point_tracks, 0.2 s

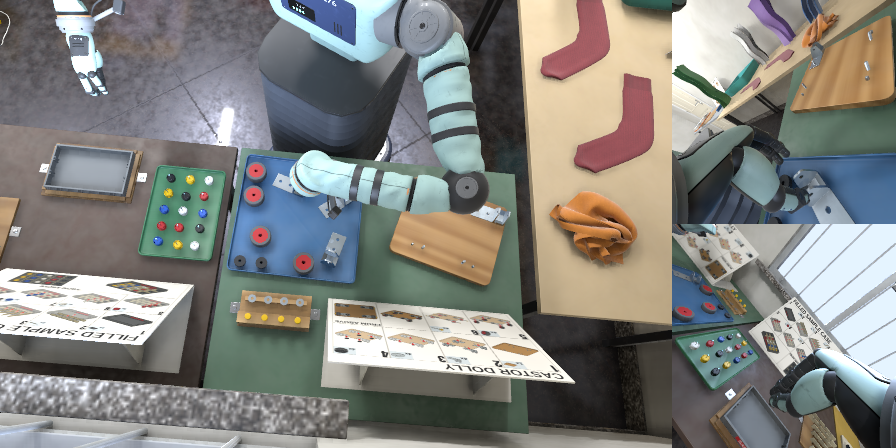R -486 -280 961, -5 48 87, 7 87 -48, 0, tips 12 34 104, 18 42 105, 4 41 105. L 32 -83 1085, -5 32 94, -81 54 -23, 44, tips 13 -11 104, 18 -67 105, 3 -67 106. Base. Camera 1065, 6 -32 -94
0: (75.8, 40.8, 0.856)
1: (102.0, 85.0, 0.966)
2: (100.3, 92.1, 0.956)
3: (0.012, 0.034, 0.104)
4: (0.018, 0.042, 0.105)
5: (0.004, 0.041, 0.105)
10: (353.0, 164.9, 0.972)
11: (337.6, 194.7, 1.078)
12: (359.3, 180.5, 1.093)
13: (0.013, -0.011, 0.104)
14: (0.018, -0.067, 0.105)
15: (0.003, -0.067, 0.106)
base: (0.000, 0.000, 0.000)

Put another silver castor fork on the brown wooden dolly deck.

0: (76.0, 40.8, 0.856)
1: (102.1, 85.1, 0.966)
2: (100.4, 92.1, 0.956)
3: (0.013, 0.038, 0.103)
4: (0.017, 0.039, 0.105)
5: (0.004, 0.040, 0.105)
10: (350.0, 166.1, 0.977)
11: (334.3, 195.4, 1.083)
12: (356.2, 181.3, 1.098)
15: (0.003, -0.067, 0.105)
